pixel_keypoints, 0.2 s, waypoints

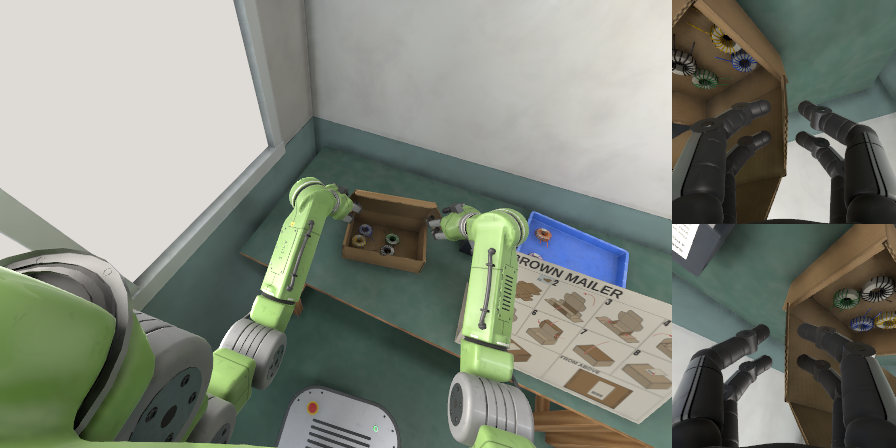R 298 -11 781, -5 -9 99, -89 47 0, 27, tips 18 -21 147, 18 21 147, -18 22 147, -18 -21 147. L 31 -60 818, 32 -4 94, -70 -68 21, 26, tips 18 21 147, 18 -21 146, -18 -21 147, -18 21 146. Base. Camera 1578, 0 -59 -81

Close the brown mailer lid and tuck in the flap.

R626499499610488499599498499t500506500i500493500m500495500r500505500 L496466499505461498514474500t500495500i500504500m500505500r500495500 B500500500
